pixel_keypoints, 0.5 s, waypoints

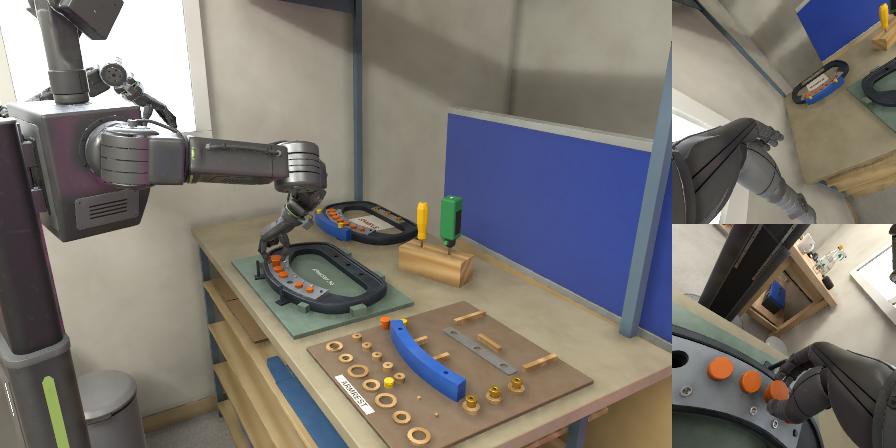R -161 90 1391, 2 88 47, -100 6 -7, 22, tips 12 21 105, 20 55 105, 6 56 106, -9 35 48, -18 35 44. L -518 -270 1526, 3 94 33, -74 24 -62, 81, tips 13 10 103, 18 -89 104, 3 -90 105, -11 -90 102, -24 -88 86. Base. Camera 609, -2 -94 -33

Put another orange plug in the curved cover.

R436491515444552505434554506t502508498i499496499m499494498r499500499l500500500 L318298500 B500500500
